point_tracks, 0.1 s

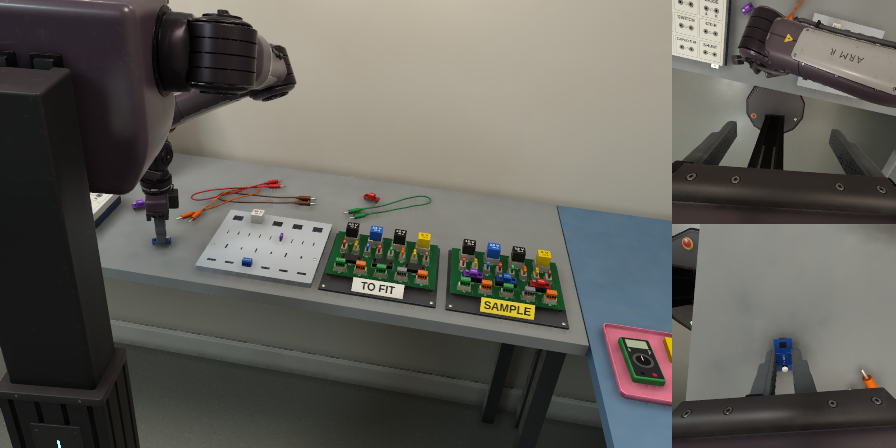R -402 26 1465, -6 85 53, -20 -53 83, 17. L -334 -266 1176, -6 85 52, 100 8 -1, 110. Base. Camera 824, 6 -85 -52
0: (155.7, 188.5, 1.402)
1: (160.1, 238.7, 1.450)
2: (160.5, 230.0, 1.480)
10: (148.4, 12.5, 1.114)
11: (189.3, 81.7, 1.176)
12: (119.4, 76.3, 1.177)
base: (0.000, 0.000, 0.000)

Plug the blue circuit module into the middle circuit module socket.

0: (155.7, 186.6, 1.400)
1: (160.1, 234.9, 1.455)
2: (160.4, 230.2, 1.471)
